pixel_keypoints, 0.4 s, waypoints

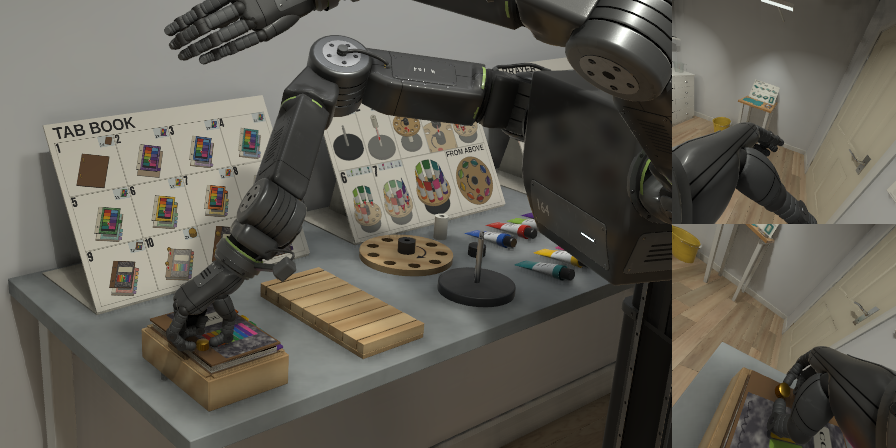R -174 164 1216, -4 93 36, -93 10 -36, 9, tips 14 24 90, 15 54 91, 6 36 59, -8 33 53, -18 33 47. L -141 -206 977, -81 35 47, 38 -31 87, 81, tips 13 10 103, 18 -89 104, 3 -90 105, -11 -90 102, -24 -88 86. Base. Camera 643, 4 -94 -35

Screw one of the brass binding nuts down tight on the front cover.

R364559500371680502358689497t500504500i500496501m500500503r500500503l500500503 L454132500 B500500500
